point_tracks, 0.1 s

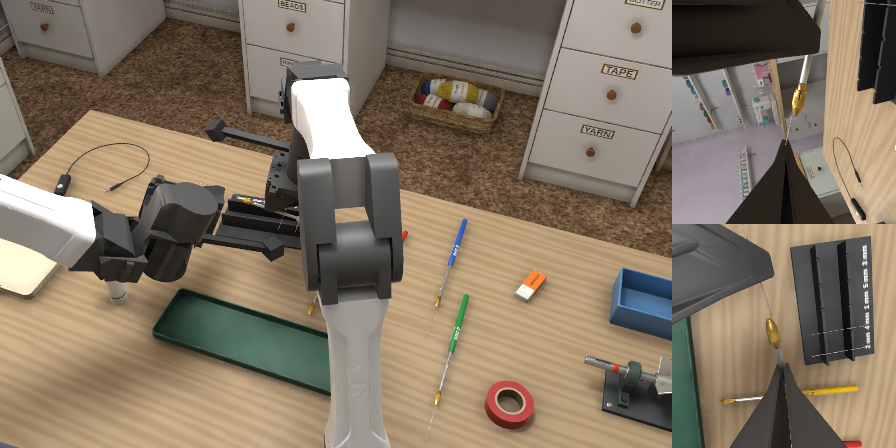R -98 -28 1025, -16 58 80, 14 -79 60, 3. L -169 -47 1014, 0 -57 82, -40 75 52, 0. Camera 1642, 2 -70 -71
0: (276.4, 149.6, 0.930)
1: (267.0, 209.9, 1.019)
2: (270.1, 197.9, 1.032)
10: (206.0, 239.5, 0.916)
11: (216.5, 196.0, 1.019)
12: (220.8, 185.4, 1.009)

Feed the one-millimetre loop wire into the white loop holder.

0: (276.4, 149.7, 0.930)
1: (267.2, 209.2, 1.019)
2: (269.9, 198.7, 1.031)
10: (206.3, 239.6, 0.915)
11: (217.3, 196.4, 1.019)
12: (221.5, 185.7, 1.009)
